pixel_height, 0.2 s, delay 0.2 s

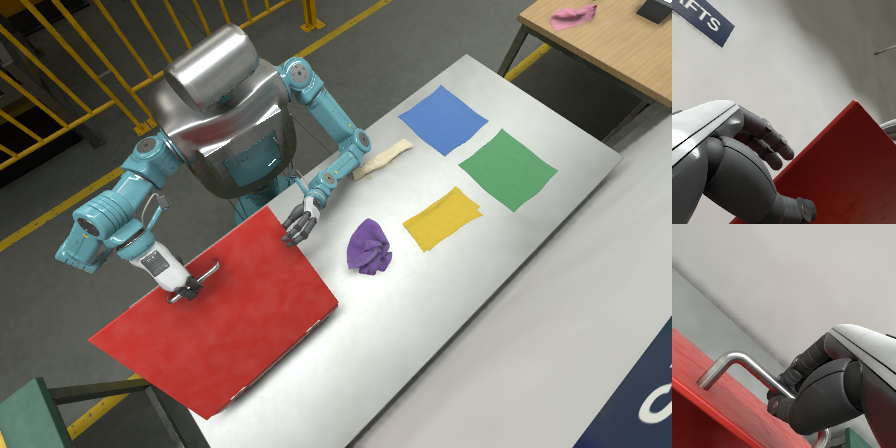R -336 672 143, 7 99 -9, 65 -11 -75, 0, tips 15 45 122, 20 54 125, 4 50 125. L -161 735 278, -69 3 -72, -52 68 52, 44, tips 15 -17 125, 21 -76 125, 4 -76 126. Base. Camera 1039, -4 92 39, 100 4 0

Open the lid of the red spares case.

R193282372500500499500t501519491i499482492m500494496 L283234304500500500475t500485500i500512500m500513500 B500500500
